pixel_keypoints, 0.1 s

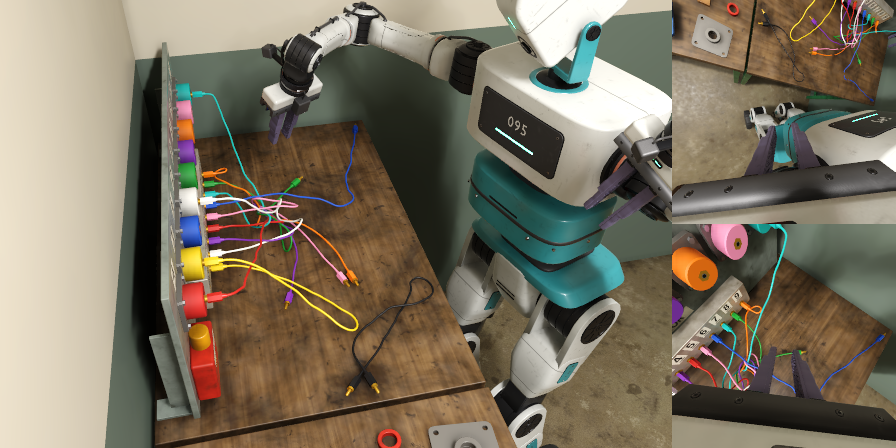R -131 -209 1414, -26 50 83, 76 -43 49, 28. L 422 -20 963, -23 47 85, -48 -82 32, 28. Base. Camera 953, 0 -76 -65

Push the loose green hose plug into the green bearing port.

R454318511439370516457363511 L813418500752460501773500499 B500500500
